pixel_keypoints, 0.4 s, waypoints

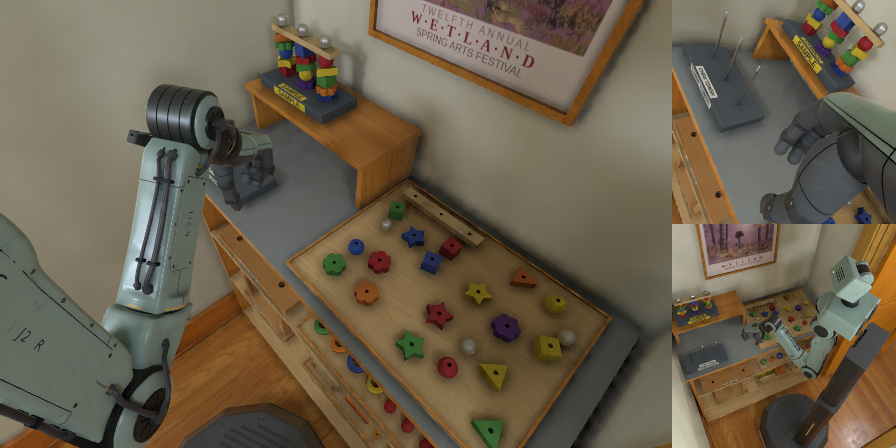R -173 -65 691, -3 67 74, 26 -71 65, 48, tips 20 22 149, 31 90 150, 8 90 149, -13 48 80. Base. Camera 678, 0 -64 -76

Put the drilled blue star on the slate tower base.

R488386540478475542497448527t500500500i500500500m500500500r500500500 B500500500
